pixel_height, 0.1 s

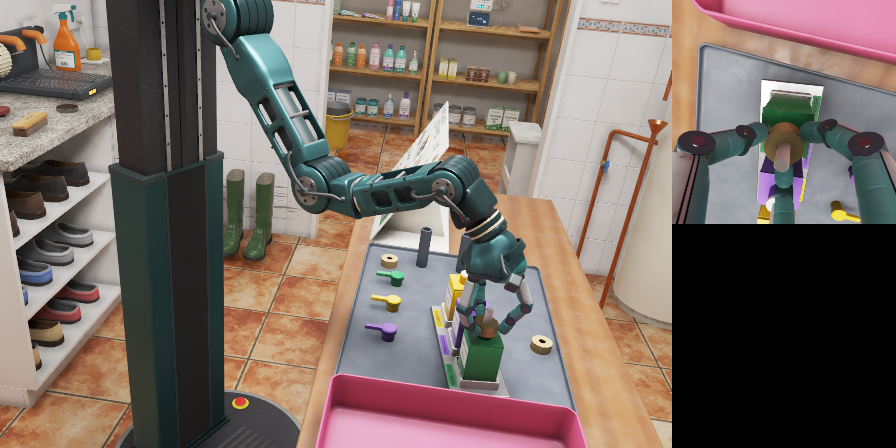R 286 560 833, 9 100 -5, -90 10 43, 36, tips 0 -26 152, 23 13 152, -23 14 152. Base. Camera 692, 3 44 90, 100 -7 0

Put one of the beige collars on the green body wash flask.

R486322131499479505504t500497500i502501500m498501500 B500500500
